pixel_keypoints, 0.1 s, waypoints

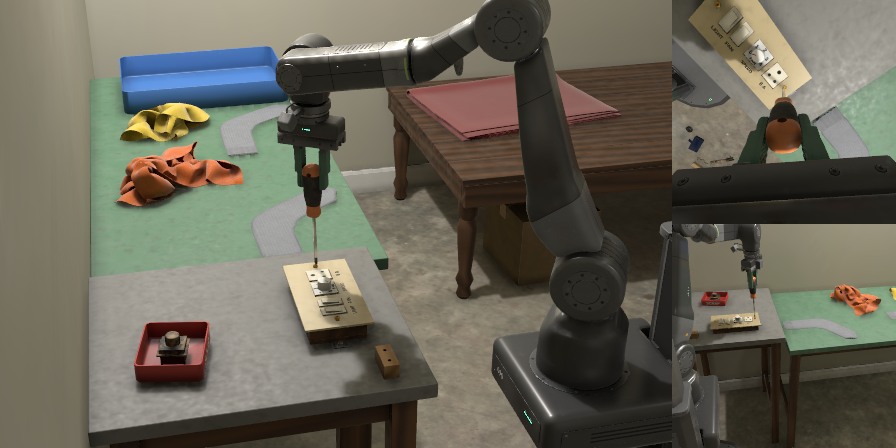R -41 -78 1791, 2 89 46, -94 -15 32, 31. Base. Camera 960, -1 -89 -45

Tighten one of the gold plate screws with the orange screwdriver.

R475341501488435505465435496 B500500500
